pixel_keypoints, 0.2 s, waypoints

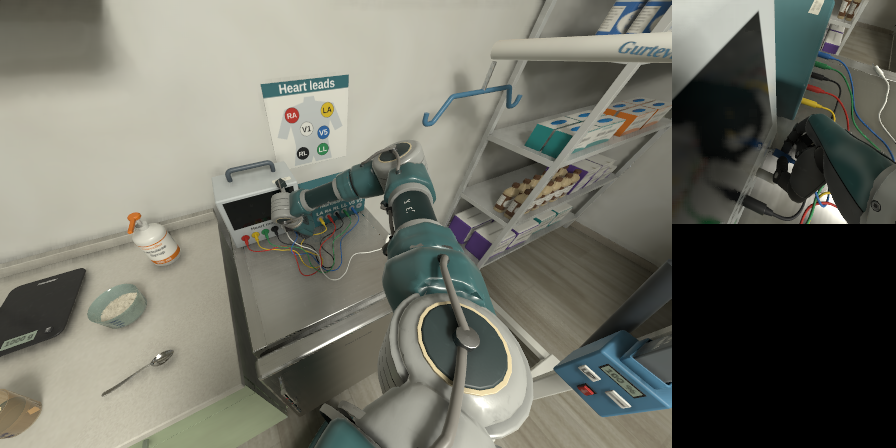R -150 25 818, -48 44 76, 83 -6 55, 0, tips 19 35 106, 19 54 108, 7 45 63, -11 43 56, -22 42 51. Base. Head -53 44. Camera 1470, 0 -71 -70

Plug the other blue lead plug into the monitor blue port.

R471486499454508496462507504t501519488i504481484m500500500r500500500l500500500 B500500500
